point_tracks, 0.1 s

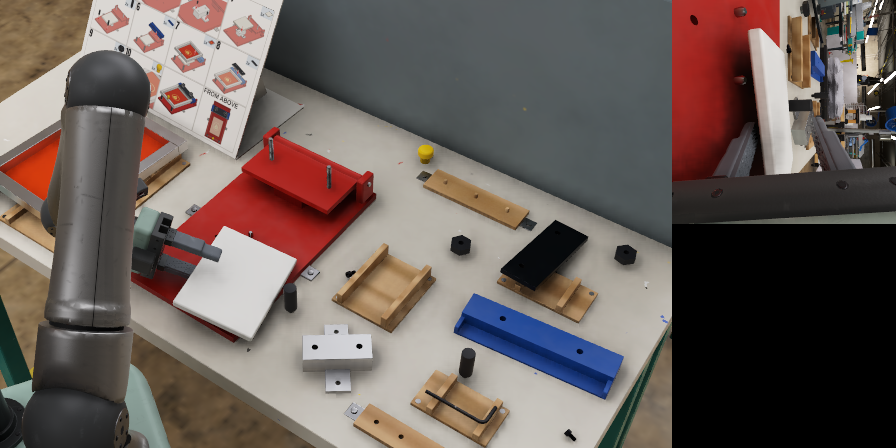R -193 62 1438, 93 34 11, 30 -58 -76, 52. Base. Camera 1121, 0 -70 -71
0: (132.3, 236.9, 1.425)
1: (203.2, 276.5, 1.465)
2: (212.7, 250.7, 1.411)
base: (0.000, 0.000, 0.000)

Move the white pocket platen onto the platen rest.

0: (134.3, 237.9, 1.425)
1: (205.1, 277.4, 1.465)
2: (214.7, 251.7, 1.411)
